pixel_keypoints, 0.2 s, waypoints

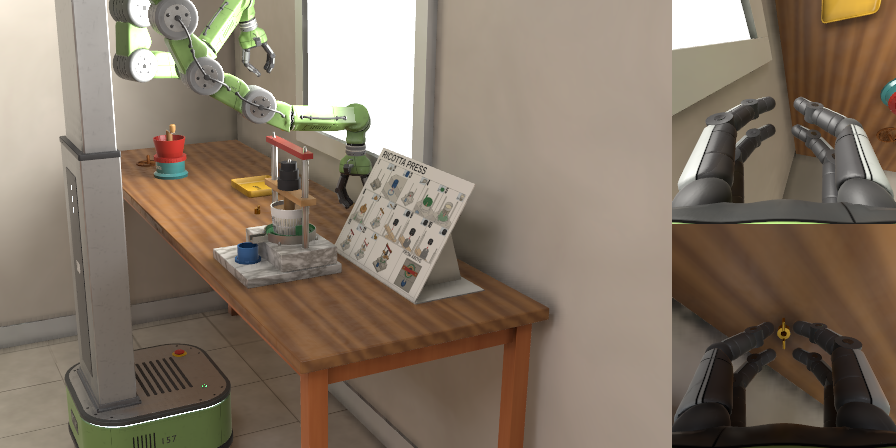R 56 -62 2669, -1 96 29, -95 -10 28, 20, tips 18 -18 147, 18 18 147, -18 18 147, -18 -18 147. L -252 -526 3056, 24 83 51, -92 36 -17, 20, tips 18 18 147, 18 -18 146, -18 -18 146, -18 18 147. Base. Camera 1540, 0 -95 -30

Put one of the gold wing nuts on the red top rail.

R518417502526476502510475503t500500500i500500500m500500500r500500500 L416220500419273500432265500t500500500i500499500m500500500r500500500 B500500500
